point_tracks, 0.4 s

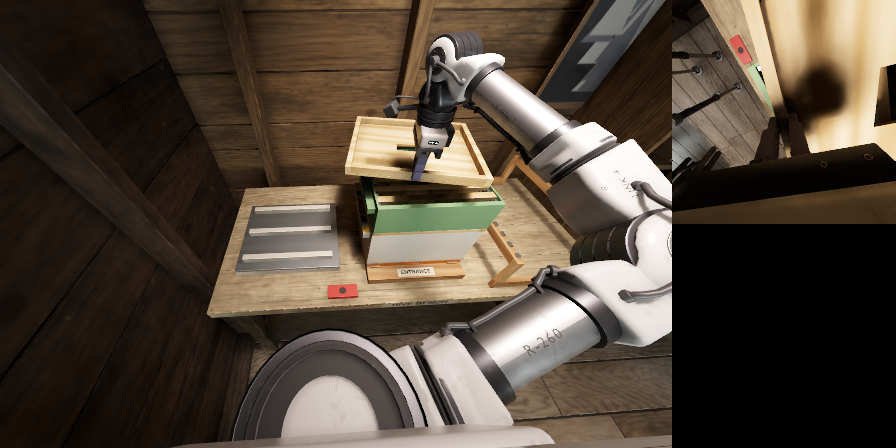R 191 -123 533, 0 66 75, 16 -74 65, 14. Base. Camera 732, 0 -66 -76
0: (431.3, 121.0, 0.443)
1: (415.7, 175.8, 0.522)
2: (414.7, 167.4, 0.544)
base: (0.000, 0.000, 0.000)

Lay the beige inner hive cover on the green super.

0: (468.4, 136.7, 0.448)
1: (448.0, 186.2, 0.533)
2: (445.0, 180.8, 0.546)
